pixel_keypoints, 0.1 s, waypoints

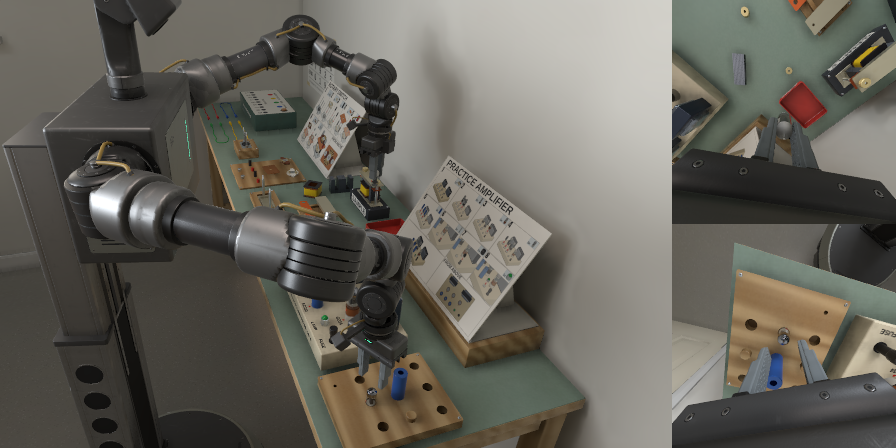R 73 297 1010, -3 86 51, -73 -36 57, 39. L 116 -148 1499, -4 86 51, 60 -39 70, 19. Base. Camera 871, 3 -86 -51

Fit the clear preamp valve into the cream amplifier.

R540655500 L545371520544426515540429524 B500500500
